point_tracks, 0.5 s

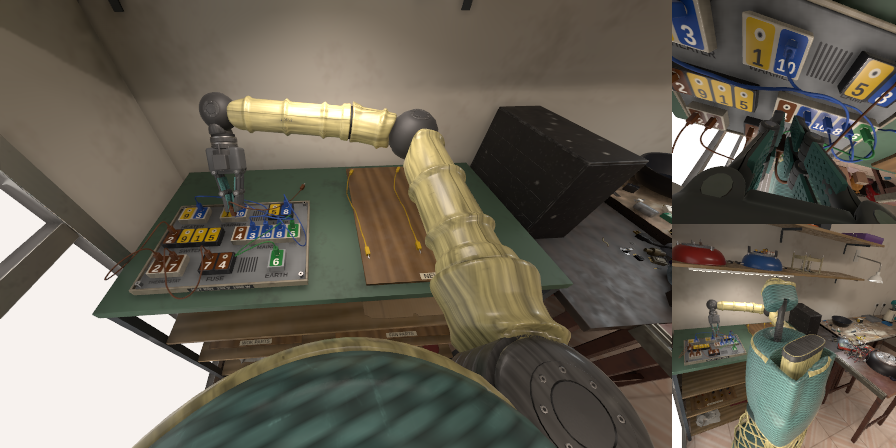R -281 -56 619, 4 96 28, 100 -5 4, 11. Base. Head -22 46. Camera 528, 0 -69 -72
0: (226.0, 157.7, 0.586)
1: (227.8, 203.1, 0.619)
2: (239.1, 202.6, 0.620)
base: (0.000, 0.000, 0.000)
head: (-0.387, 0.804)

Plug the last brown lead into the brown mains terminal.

0: (228.6, 164.9, 0.601)
1: (232.3, 208.8, 0.634)
2: (239.5, 208.4, 0.635)
head: (-0.385, 0.804)
